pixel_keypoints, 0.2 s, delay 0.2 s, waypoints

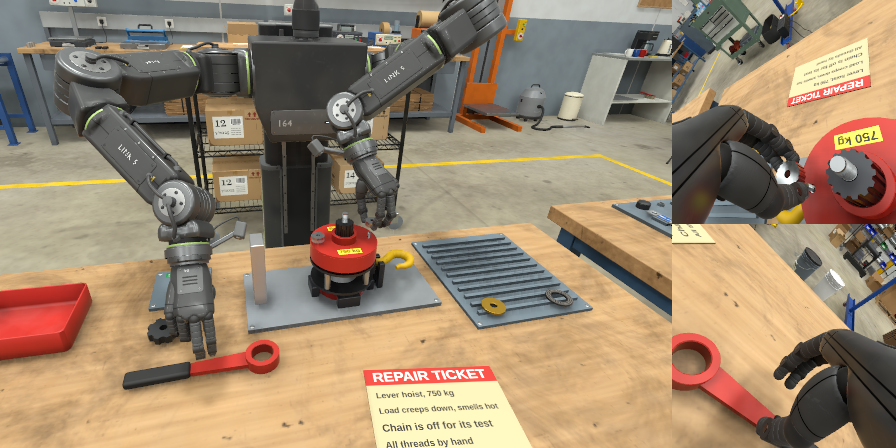R -194 171 586, -5 87 49, 26 48 -84, 36, tips 13 15 104, 20 64 106, 5 64 105, -8 34 55, -18 33 50. L 67 -6 730, -4 88 48, -68 -38 63, 17, tips 14 -24 104, 21 -53 106, 5 -54 105, -9 -35 47, -18 -35 43. Base. Camera 508, 4 -87 -49

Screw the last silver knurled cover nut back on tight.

R357579496367654498367698491t500500500i500499499r500500500l501500500 L538402504528489497537496510t501479493i498512496m501509496r500499500l500500500 B500500500
